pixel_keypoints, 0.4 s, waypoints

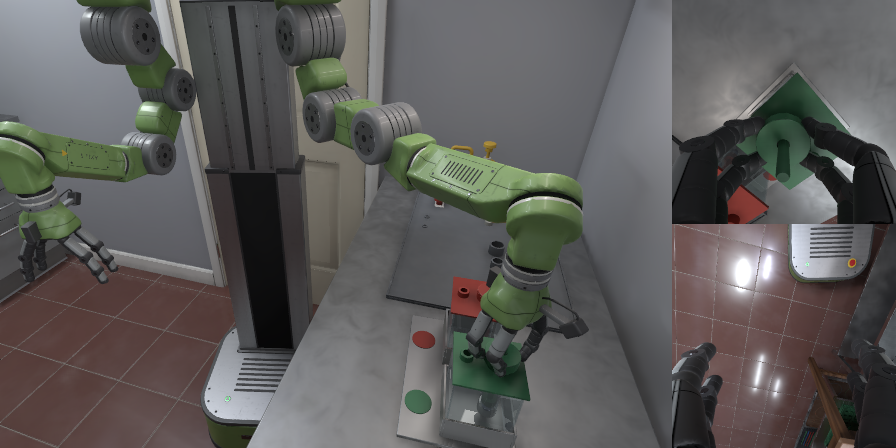R -525 93 790, 1 86 52, 100 1 -5, 126, tips 18 -74 147, 18 74 147, -18 74 147, -18 -74 147. L 254 198 610, 2 85 53, -86 28 -43, 33, tips 19 23 146, 18 -26 146, -18 -23 146, -18 22 146. Base. Camera 1454, -1 -86 -52

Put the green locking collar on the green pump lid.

R213491499201567499272570499 L680605501651695517675691485t499474488i504539481m504536482r504464483 B500500500
